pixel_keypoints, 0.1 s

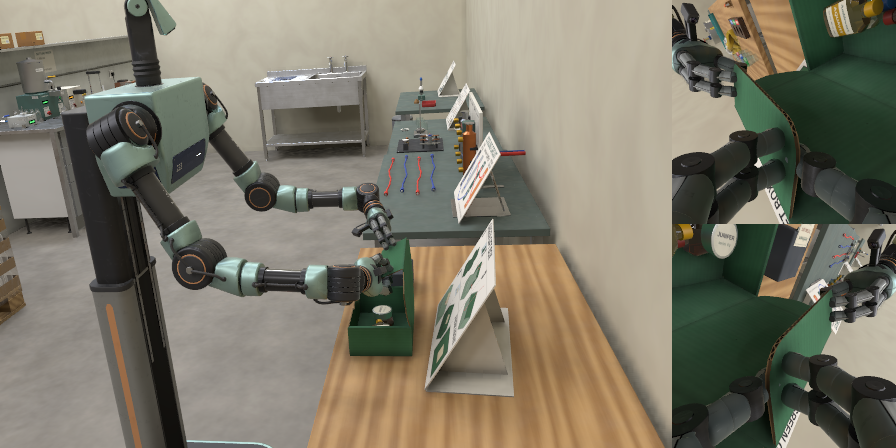R 121 117 1507, 45 -2 89, -38 -91 17, 0, tips 0 -10 145, 12 6 146, -12 5 145. L 145 58 1677, 21 57 -79, 48 64 60, 0, tips 0 9 146, 12 -7 146, -12 -6 145. Base. Camera 1599, -7 -94 -32

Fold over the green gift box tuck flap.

R532584500553583500549572501t500519489i500485493m500488495 L543497502558539503552532501t500478488i500515493m500513494 B500500500
